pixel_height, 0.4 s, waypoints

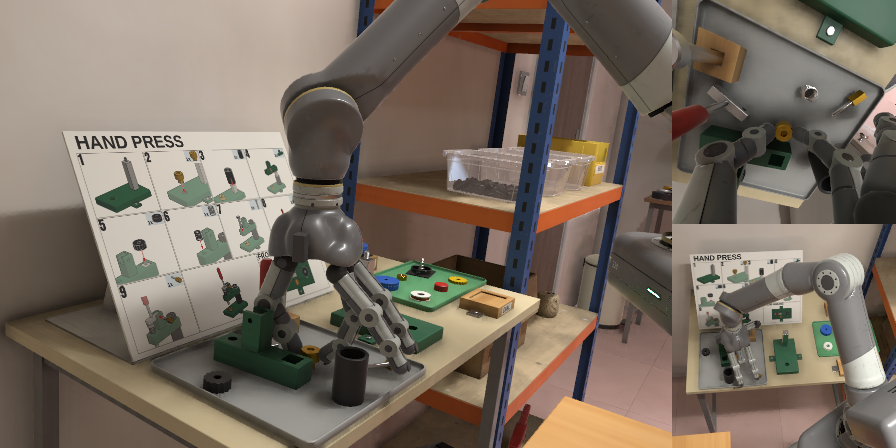R -3 307 711, 4 100 -2, 96 -5 -27, 21, tips 0 -23 175, 30 117 163, 0 21 177, -30 117 163. Camera 343, 2 21 98, 100 -9 0

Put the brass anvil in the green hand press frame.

R312327058501500499485t500509497i500487508m500488496r500487508
